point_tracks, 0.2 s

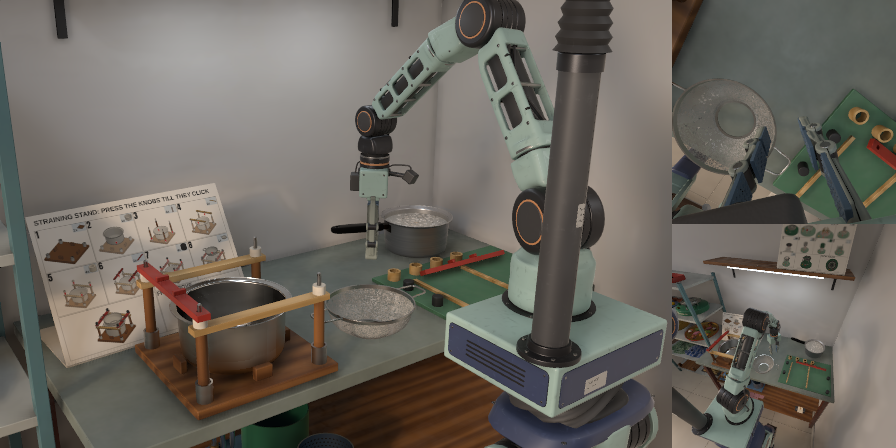R 80 48 1599, -2 95 31, 7 -31 95, 42. Base. Camera 1551, 1 -95 -32
0: (372.6, 192.6, 1.562)
1: (370.5, 249.5, 1.570)
2: (371.2, 240.0, 1.629)
base: (0.000, 0.000, 0.000)

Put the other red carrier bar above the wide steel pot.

0: (389.7, 192.5, 1.600)
1: (389.3, 248.1, 1.608)
2: (386.8, 238.8, 1.667)
